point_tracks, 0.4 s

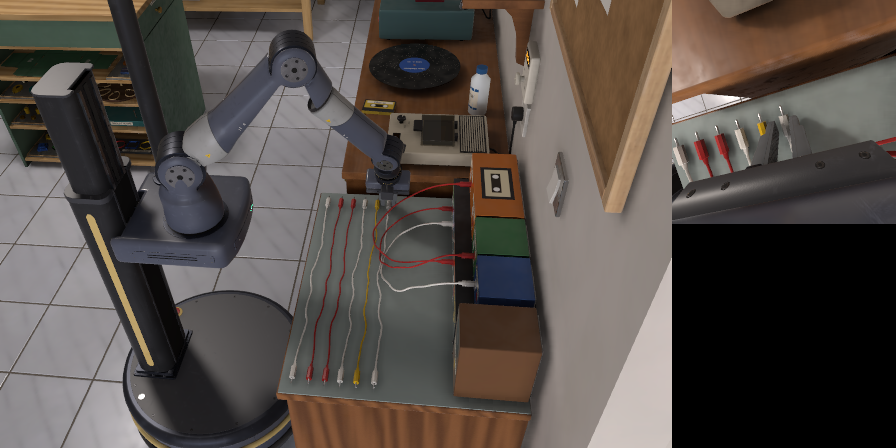R 142 -63 1726, 8 48 87, 99 6 -13, 18. Base. Camera 1154, -5 -73 -68
0: (387.0, 175.5, 1.621)
1: (380.5, 199.4, 1.728)
2: (394.4, 200.2, 1.723)
base: (0.000, 0.000, 0.000)

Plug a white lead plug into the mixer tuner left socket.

0: (387.4, 177.8, 1.627)
1: (383.9, 201.8, 1.733)
2: (391.3, 202.2, 1.730)
